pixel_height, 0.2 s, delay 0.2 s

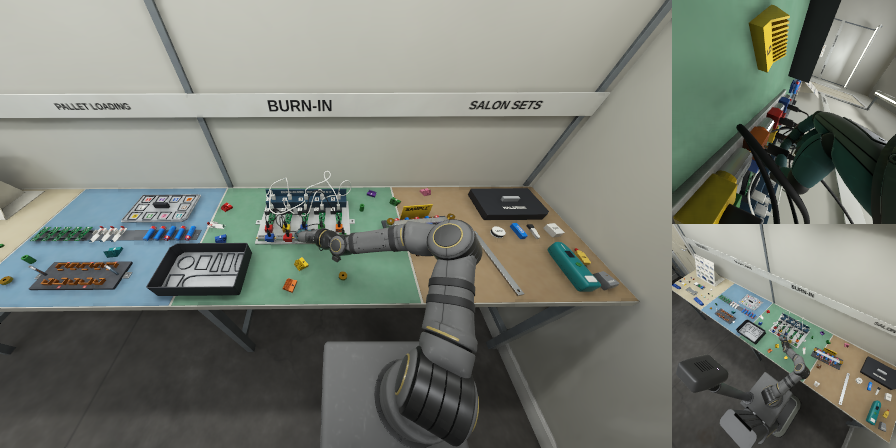R -115 646 546, -17 49 85, -99 -8 -15, 1, tips 13 29 90, 15 47 92, 6 38 53. Base. Head 0 48. Camera 698, 0 74 67, 100 0 0

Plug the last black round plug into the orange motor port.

R304231046500500500499t507527479i507475477m500500501
